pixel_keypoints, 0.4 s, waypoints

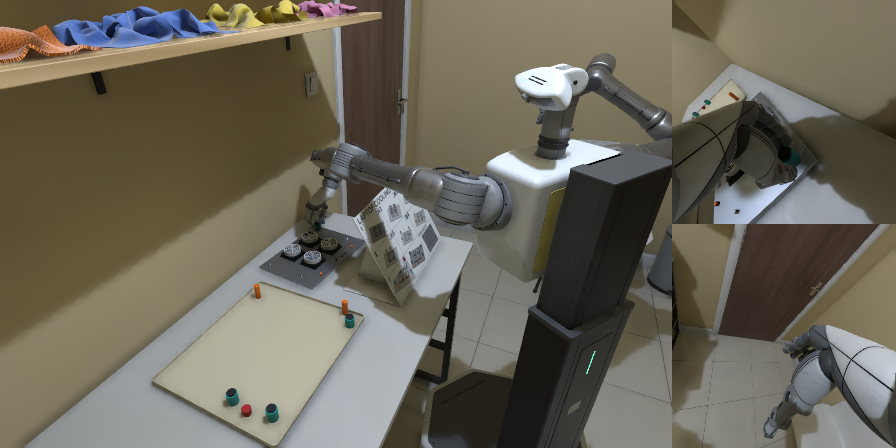R 803 -368 1504, 5 87 49, -46 -42 79, 104, tips 9 -10 133, 25 112 135, 7 113 135, -11 113 131. L -71 -5 1591, 5 87 49, 71 -38 59, 33, tips 14 -26 134, 26 -75 135, 7 -75 135, -11 -43 71. Base. Camera 819, -5 -87 -49

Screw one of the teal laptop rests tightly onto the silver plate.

R723300500731356500701344500 L479455500485494498477500502t501494500i500506500m500505500r500500500 B500500500
